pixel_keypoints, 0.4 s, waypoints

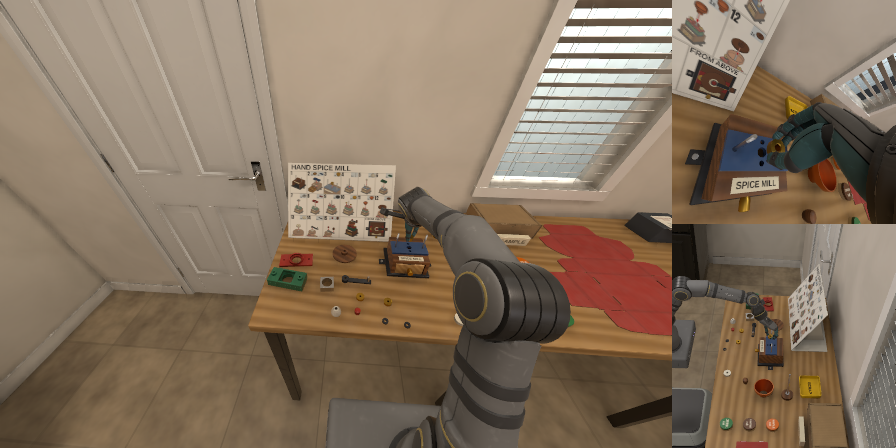R 243 37 735, 0 78 63, 59 -51 63, 17, tips 12 23 104, 20 51 106, 5 53 105. Base. Camera 631, 0 -78 -63

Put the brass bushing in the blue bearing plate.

R582481535572527538575522525t502509498i499494498m500496498 B500500500
